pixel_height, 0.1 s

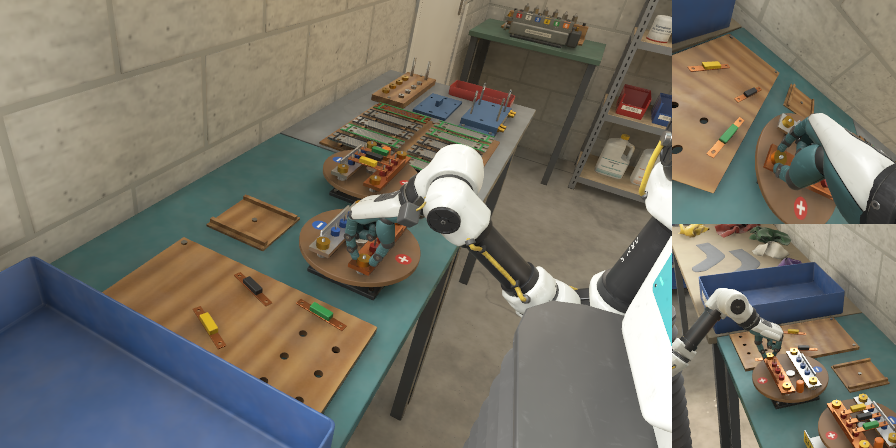R 110 514 668, -1 100 1, -84 -2 54, 8, tips 12 30 124, 18 62 126, 7 45 63, -10 43 56, -22 42 51. Base. Camera 598, 7 56 82, 99 -12 0

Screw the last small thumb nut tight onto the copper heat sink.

R363255084500494500492t517531487i503472487m500500500r500499500l500500500
